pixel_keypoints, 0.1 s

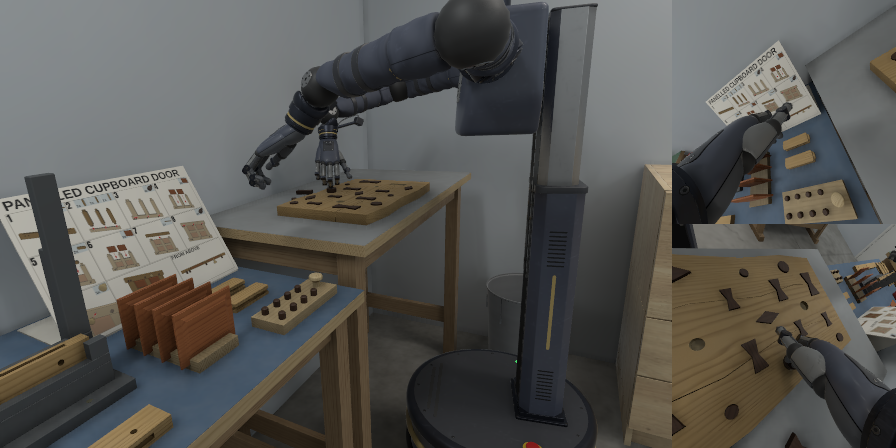R -4 -140 1382, 6 84 54, -2 54 -84, 0, tips 64 96 79, 23 80 105, 5 84 111, -13 78 106, -31 69 92. L -113 -73 877, 5 96 27, 95 3 -30, 0, tips 64 -96 80, 23 -81 105, 5 -84 111, -13 -78 106, -32 -69 91. Base. Camera 1133, -5 -96 -27

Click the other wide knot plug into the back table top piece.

R496393504498441504498446504i500500500m500500500r500500500l500500500 L440358500t499500500i500500500m500500500r500500500l500499501 B500500500
